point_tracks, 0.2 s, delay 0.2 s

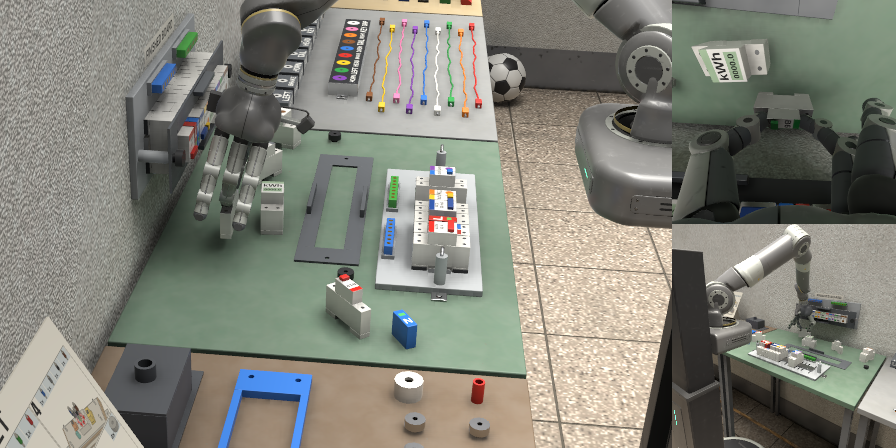R -169 -59 1730, -26 85 45, -6 45 -89, 37, tips 0 -32 175, 30 108 170, 0 28 177, -30 104 172. Camera 837, 4 -89 -45
0: (246.1, 119.2, 1.676)
1: (232.0, 178.9, 1.756)
2: (226.8, 193.9, 1.705)
3: (0.000, -0.032, 0.175)
4: (0.030, 0.108, 0.170)
5: (0.000, 0.028, 0.177)
6: (-0.030, 0.104, 0.172)

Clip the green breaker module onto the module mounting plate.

0: (246.0, 116.2, 1.674)
1: (231.4, 178.1, 1.747)
2: (227.6, 189.1, 1.709)
3: (0.000, -0.001, 0.163)
4: (0.030, 0.103, 0.173)
5: (0.000, -0.018, 0.154)
6: (-0.030, 0.094, 0.176)
